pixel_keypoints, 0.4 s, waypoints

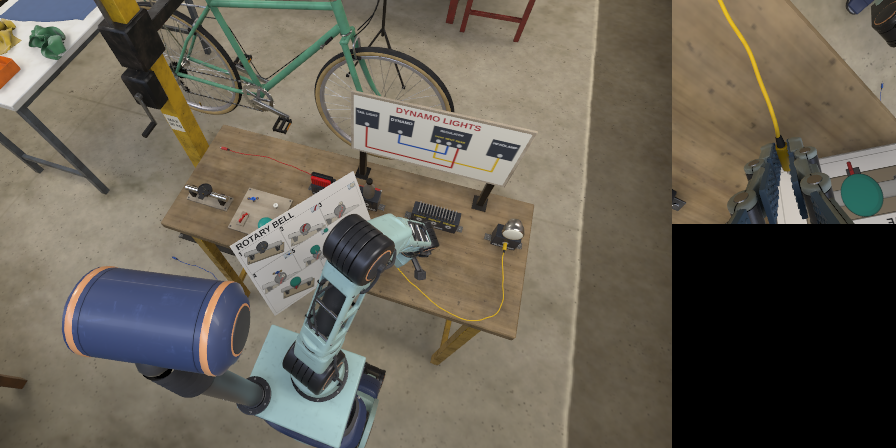R 172 106 1211, -14 26 96, -78 57 -26, 10. Base. Camera 2066, -4 -47 -88

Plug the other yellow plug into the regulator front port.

R569519520565528518559529523 B500500500
